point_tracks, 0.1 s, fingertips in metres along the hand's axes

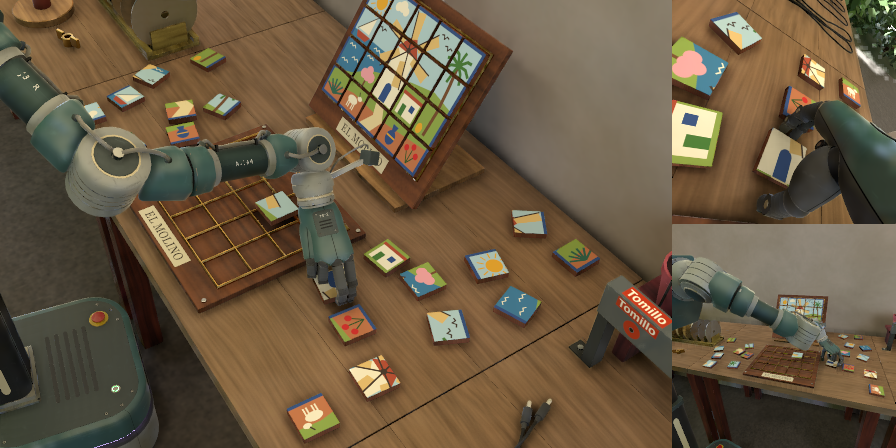R 0 88 1339, 0 69 72, 32 68 -66, 75, tips 15 2 124, 24 92 125, 6 92 125, -10 40 66, -22 39 59. Base. Camera 1848, 1 -71 -71
0: (335.1, 225.8, 1.253)
1: (326.0, 255.6, 1.370)
2: (344.0, 297.1, 1.308)
3 thumb: (0.015, 0.002, 0.124)
4 index: (0.024, 0.092, 0.125)
5 middle: (0.006, 0.092, 0.125)
6 ring: (-0.010, 0.040, 0.066)
7 little: (-0.022, 0.039, 0.059)
base: (0.000, 0.000, 0.000)

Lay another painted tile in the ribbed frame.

0: (335.4, 225.9, 1.253)
1: (326.3, 255.6, 1.371)
2: (344.4, 297.1, 1.308)
4 index: (0.024, 0.091, 0.125)
6 ring: (-0.010, 0.041, 0.066)
7 little: (-0.021, 0.039, 0.059)
